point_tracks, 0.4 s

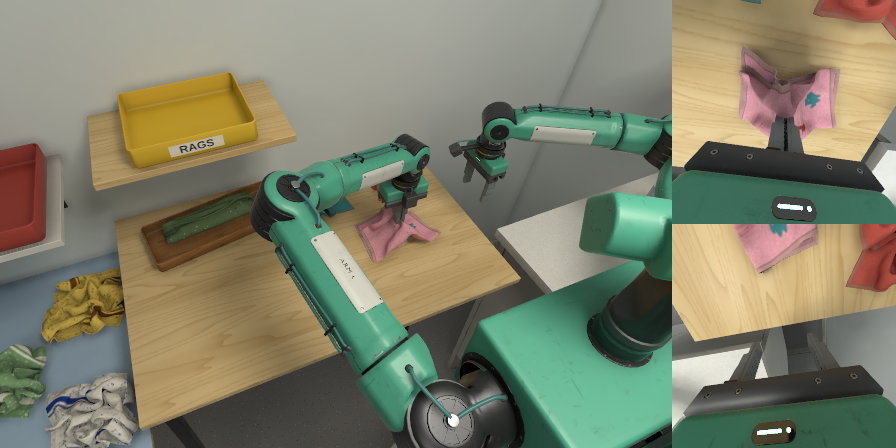R 369 -96 1168, -1 66 75, -39 -70 60, 68. L 162 -17 1140, -1 67 74, 93 -26 25, 2. Base. Camera 921, 1 -67 -74
0: (487.0, 151.2, 1.078)
1: (484.5, 197.7, 1.141)
2: (465.4, 176.2, 1.194)
10: (403.5, 182.1, 1.051)
11: (401.8, 215.4, 1.143)
12: (394.0, 217.6, 1.137)
base: (0.000, 0.000, 0.000)

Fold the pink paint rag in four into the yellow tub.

10: (403.7, 179.3, 1.044)
11: (401.6, 213.2, 1.136)
12: (394.6, 215.2, 1.131)
